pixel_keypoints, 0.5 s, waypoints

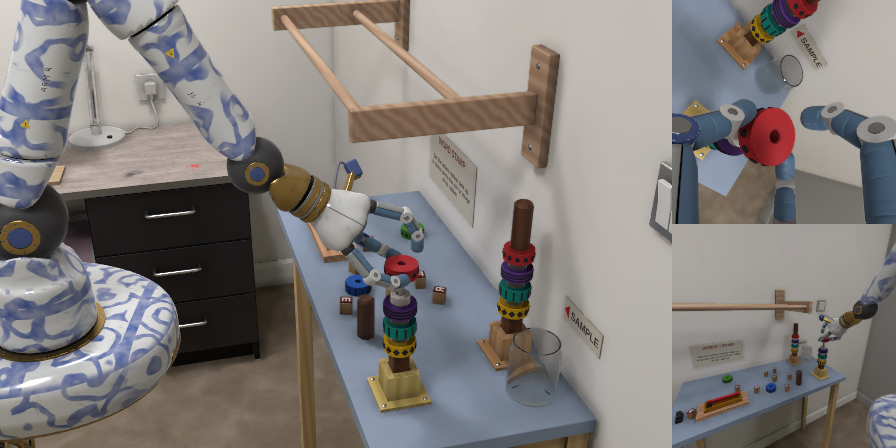R 96 48 1119, 80 49 35, 37 5 -93, 45, tips 0 -34 147, 20 12 144, -29 18 147. Base. Camera 799, -1 -89 -46

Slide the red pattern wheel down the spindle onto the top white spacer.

R499498505559557499574562512t500508498i500500500m506490497 B500500500
